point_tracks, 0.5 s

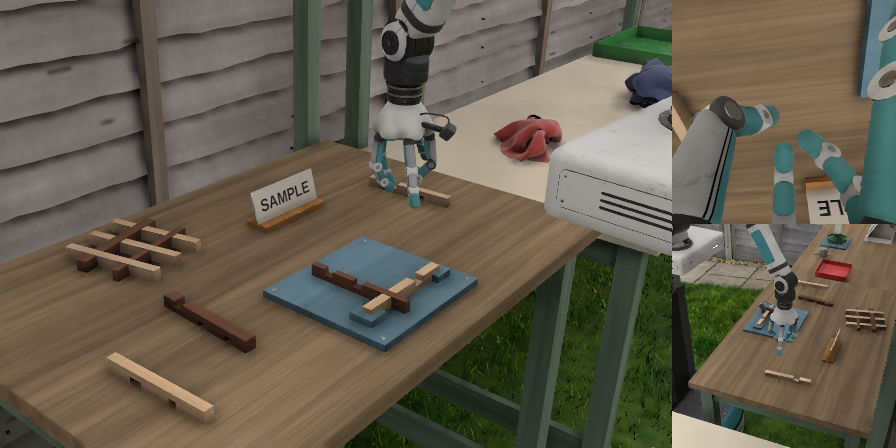R 114 -74 1439, -2 91 41, -99 -8 15, 24, tips 0 -20 147, 106 -34 136, 12 16 147, -12 16 147, -113 -36 129. Base. Camera 1489, 2 -91 -42
0: (402.6, 116.1, 1.390)
1: (411.6, 182.4, 1.436)
2: (386.8, 180.5, 1.443)
3: (0.000, -0.020, 0.147)
4: (0.106, -0.034, 0.136)
5: (0.012, 0.016, 0.147)
6: (-0.012, 0.016, 0.147)
7: (-0.113, -0.036, 0.129)
base: (0.000, 0.000, 0.000)

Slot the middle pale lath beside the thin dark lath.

0: (410.8, 101.0, 1.491)
1: (415.4, 159.8, 1.555)
2: (398.5, 164.6, 1.530)
4: (0.110, -0.036, 0.131)
7: (-0.113, -0.037, 0.129)
